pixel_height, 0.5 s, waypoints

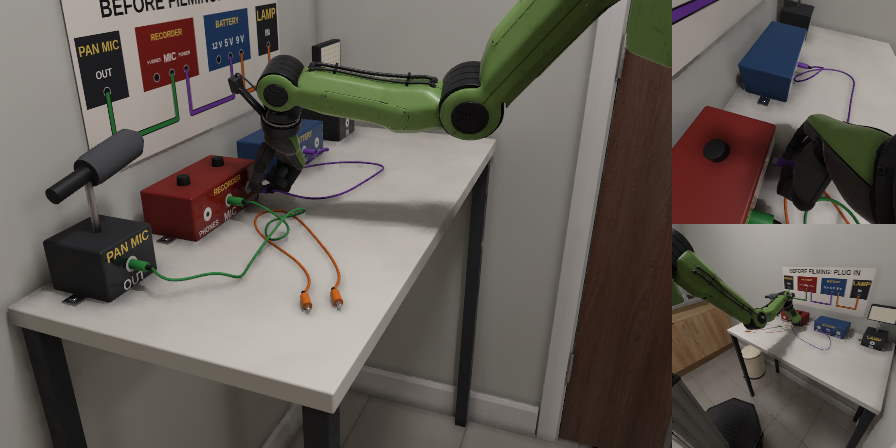R -142 393 1005, -47 87 -18, 44 40 80, 0, tips 14 37 105, 19 58 107, 6 45 63, -11 43 56. Base. Camera 419, -1 41 91, 100 2 0

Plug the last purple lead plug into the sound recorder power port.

R256194025t503509495i502491495m500500499r500500499 B500500500
